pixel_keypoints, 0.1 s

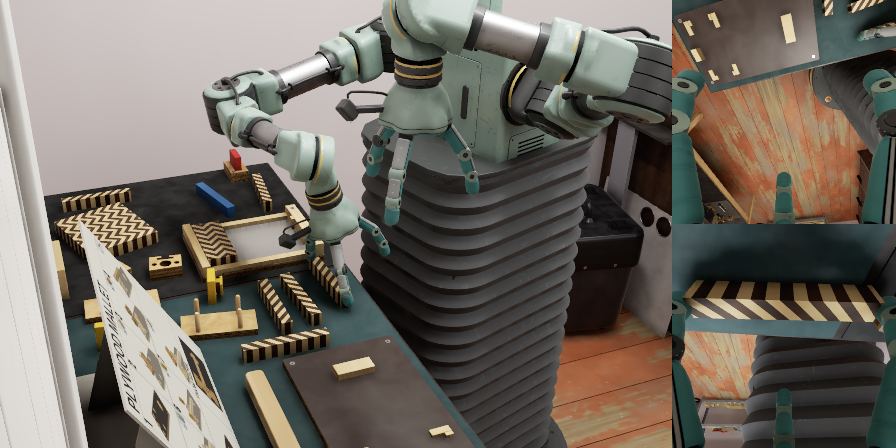R 24 77 1502, 27 78 57, 4 -60 80, 142, tips 0 -87 144, 73 47 143, -62 36 149. L 102 -48 1125, 0 88 48, -61 -38 70, 142, tips 0 82 147, 71 -41 147, -71 -41 147. Base. Camera 812, 0 -88 -47

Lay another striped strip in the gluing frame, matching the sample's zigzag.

R494484500511605504514524497t500512505i490487506m504498502 L579318500536415500617479500 B500500500
